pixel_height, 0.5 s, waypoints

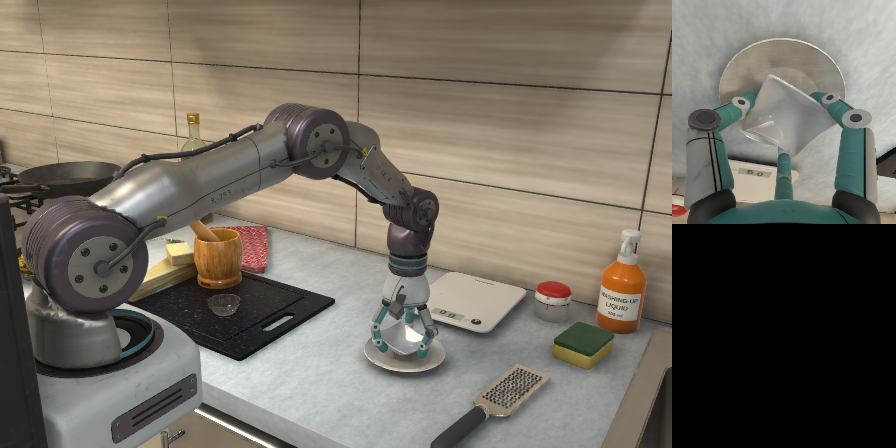R 114 499 905, 0 100 0, -69 0 72, 55, tips 0 -36 123, 29 17 123, -29 17 123. Camera 526, 0 31 95, 100 -1 0

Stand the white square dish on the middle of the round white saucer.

R402345022500500500508t500495500i504503500m496502500
